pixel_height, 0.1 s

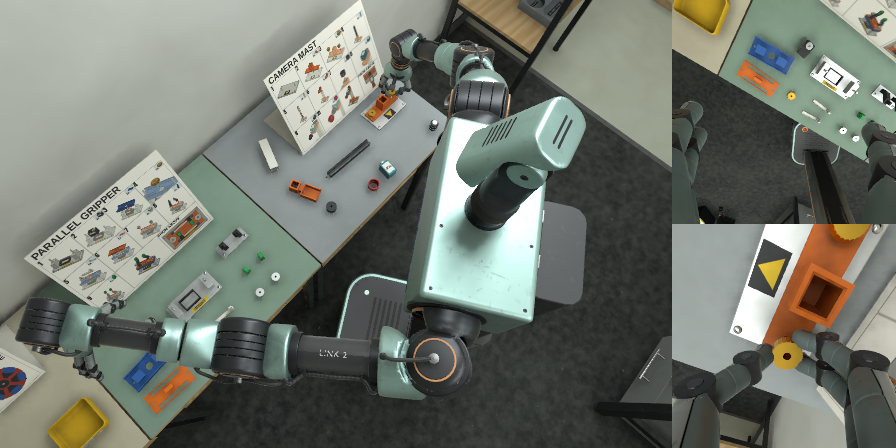R 239 1386 975, 0 100 0, -96 0 27, 14, tips 0 -15 145, 12 15 147, -12 15 146. L -440 1025 107, 0 100 0, 23 0 97, 126, tips 0 75 145, 12 -74 147, -12 -74 147. Base. Camera 1434, 3 94 33, 100 -3 0

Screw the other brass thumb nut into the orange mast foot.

R392091043500500500487t500525487i500475488m500477489 L106338408 B500500500
